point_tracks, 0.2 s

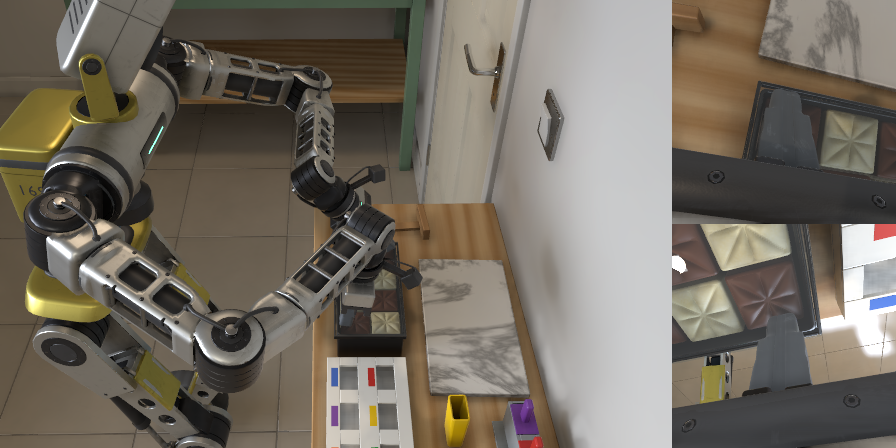R 18 158 1197, -16 72 67, 0 68 -73, 0. L 96 37 1325, 65 55 52, 0 68 -73, 0. Base. Camera 1811, 0 -73 -68
0: (358.4, 268.2, 1.117)
1: (345.4, 311.9, 1.204)
2: (345.6, 321.1, 1.190)
10: (345.0, 206.3, 1.263)
11: (386.6, 246.3, 1.318)
12: (385.9, 238.8, 1.332)
base: (0.000, 0.000, 0.000)

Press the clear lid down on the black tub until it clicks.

0: (358.9, 267.7, 1.116)
1: (345.2, 310.7, 1.205)
2: (345.4, 321.2, 1.188)
10: (346.4, 204.8, 1.260)
11: (387.4, 245.3, 1.316)
12: (386.8, 237.8, 1.331)
